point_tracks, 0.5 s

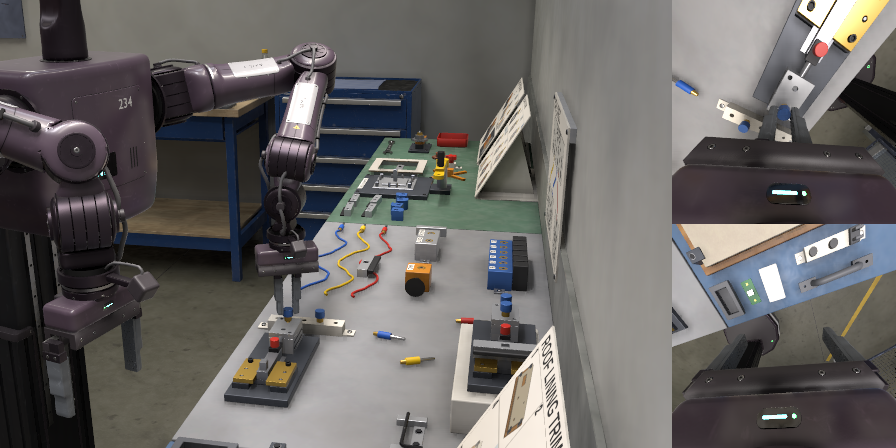R -287 193 972, 0 95 31, -43 28 -86, 110. L -90 155 1491, 0 95 31, -98 7 -21, 18. Base. Camera 694, -1 -95 -31
0: (89.9, 290.4, 0.935)
1: (134.2, 358.5, 1.028)
2: (61.0, 406.8, 0.916)
10: (285.4, 245.3, 1.453)
11: (276.6, 306.6, 1.487)
12: (296.9, 304.7, 1.495)
base: (0.000, 0.000, 0.000)

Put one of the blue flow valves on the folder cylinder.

0: (90.4, 290.5, 0.935)
1: (134.6, 358.7, 1.028)
2: (61.4, 407.0, 0.917)
10: (285.6, 246.1, 1.453)
11: (283.7, 304.9, 1.497)
12: (290.5, 308.2, 1.483)
base: (0.000, 0.000, 0.001)
